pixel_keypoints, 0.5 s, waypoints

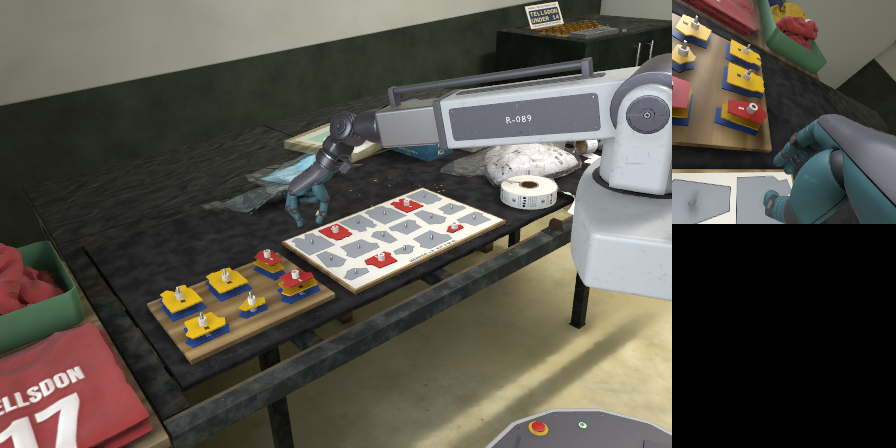R -62 -12 1329, 9 89 44, -100 9 3, 28, tips 15 26 122, 24 69 123, 6 69 123, -8 31 78, -18 32 70. Base. Camera 662, -8 -89 -44

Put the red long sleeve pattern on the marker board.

R417445443434518449416522441t500500500i500500500m500500500r500500500l500500501 B500500500
